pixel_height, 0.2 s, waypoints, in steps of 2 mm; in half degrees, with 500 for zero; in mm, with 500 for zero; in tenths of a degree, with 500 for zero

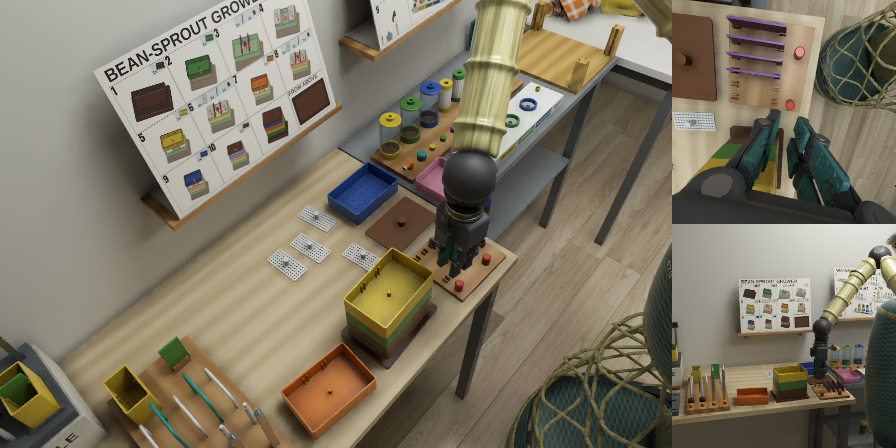R 159 840 585, -1 100 0, 58 1 -81, 21. Base. Camera 1767, -6 77 63, 100 8 0

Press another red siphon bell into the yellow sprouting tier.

R459268445499502499500 B500500500
